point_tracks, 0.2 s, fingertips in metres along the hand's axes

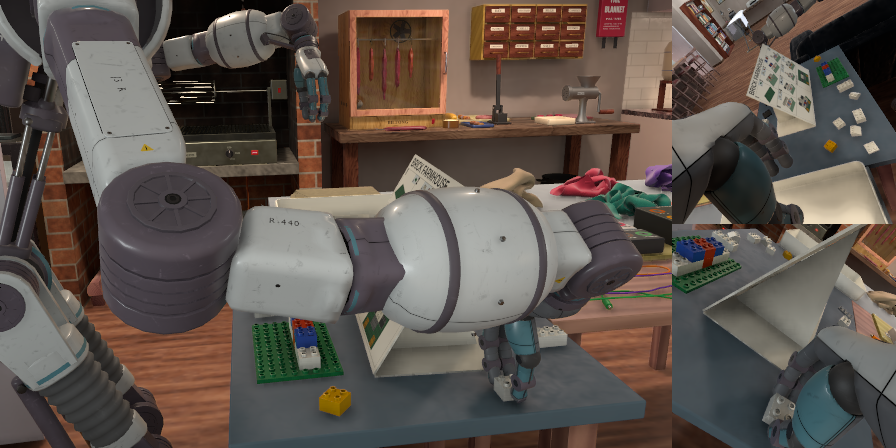R 240 213 816, 2 96 26, -18 -26 95, 26, tips 21 35 153, 33 81 155, 9 80 154. L -63 -283 1519, 1 96 26, -43 -23 87, 46, tips 21 -25 153, 33 -91 155, 9 -91 154. Base. Camera 1224, -2 -97 -26
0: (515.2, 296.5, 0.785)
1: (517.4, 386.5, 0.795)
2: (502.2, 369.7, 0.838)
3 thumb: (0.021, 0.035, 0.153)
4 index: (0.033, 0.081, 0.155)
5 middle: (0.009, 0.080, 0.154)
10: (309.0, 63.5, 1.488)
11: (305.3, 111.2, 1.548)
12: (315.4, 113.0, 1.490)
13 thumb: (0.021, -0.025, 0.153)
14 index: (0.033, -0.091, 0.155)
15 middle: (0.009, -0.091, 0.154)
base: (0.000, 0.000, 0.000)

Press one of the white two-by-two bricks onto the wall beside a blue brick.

0: (512.7, 283.9, 0.776)
1: (513.0, 372.2, 0.794)
2: (501.5, 361.2, 0.823)
3 thumb: (0.024, 0.062, 0.143)
4 index: (0.031, 0.066, 0.150)
5 middle: (0.009, 0.066, 0.149)
10: (309.0, 63.6, 1.488)
11: (305.3, 111.3, 1.548)
12: (315.4, 113.1, 1.490)
13 thumb: (0.022, -0.025, 0.153)
